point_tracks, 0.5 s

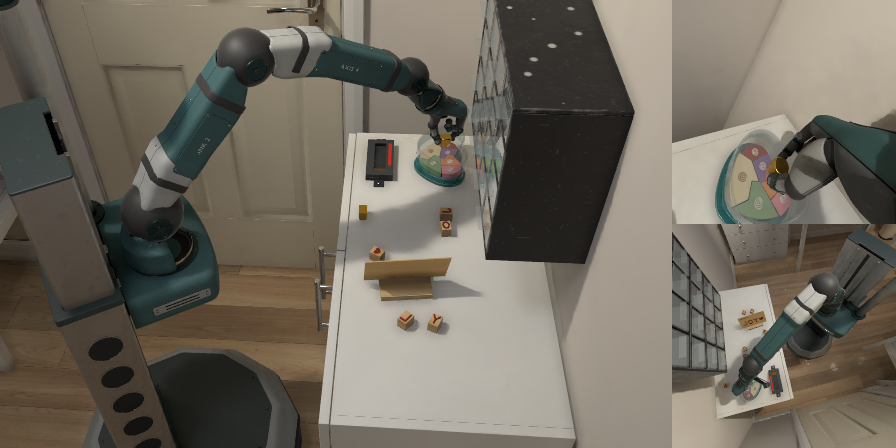R 246 -193 1580, -1 66 75, 94 -25 23, 10, tips 15 30 124, 16 64 125, 6 44 63. Base. Camera 1855, -2 -71 -70
0: (451.6, 94.2, 1.489)
1: (438.5, 138.4, 1.576)
2: (450.5, 135.4, 1.583)
3: (0.015, 0.030, 0.124)
4: (0.016, 0.064, 0.125)
5: (0.006, 0.044, 0.063)
base: (0.000, 0.000, 0.000)

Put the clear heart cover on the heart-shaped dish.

0: (450.2, 97.9, 1.494)
1: (439.5, 140.9, 1.583)
2: (447.6, 138.8, 1.587)
3: (0.017, 0.046, 0.118)
4: (0.018, 0.048, 0.119)
5: (0.006, 0.044, 0.064)
